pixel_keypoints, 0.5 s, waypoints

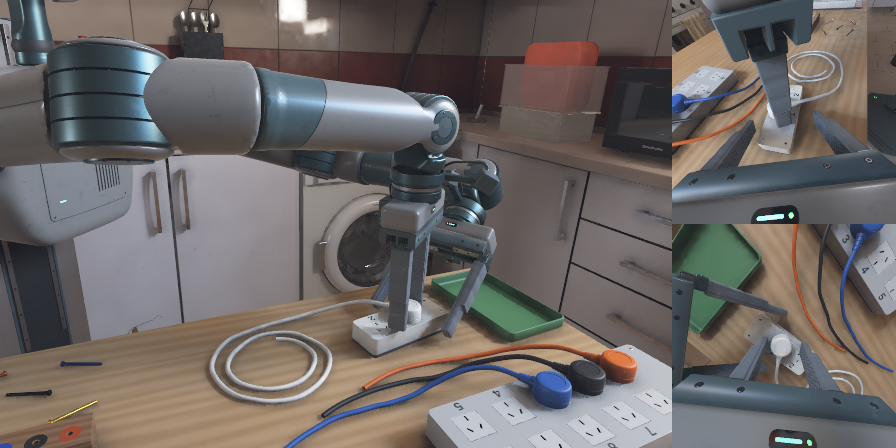R 99 120 647, -2 94 33, -45 29 -85, 60. L 113 131 680, -51 77 -39, -78 -23 58, 109. Camera 374, 2 -94 -34

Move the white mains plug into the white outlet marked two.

R575509502577611499560647506 L608537501550618484600648522
